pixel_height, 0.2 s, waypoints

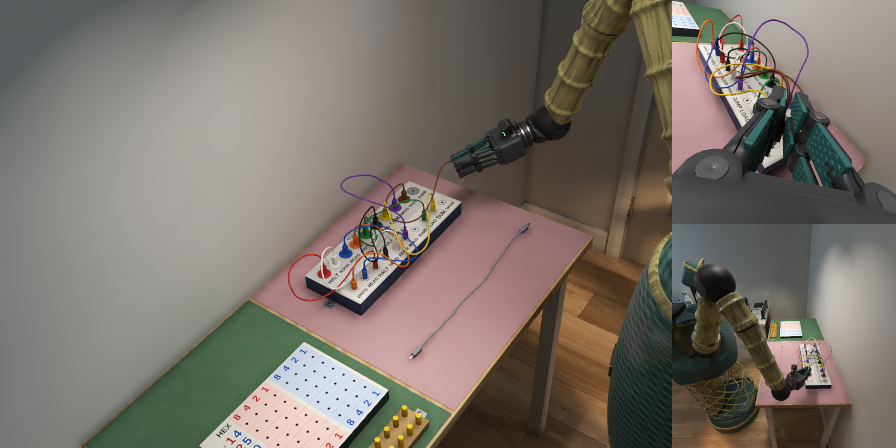R 204 1112 1493, -93 32 -18, -19 0 98, 10. Base. Camera 1270, -6 65 76, 100 9 0

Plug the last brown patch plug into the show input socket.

R461165148496508525490 B500500500
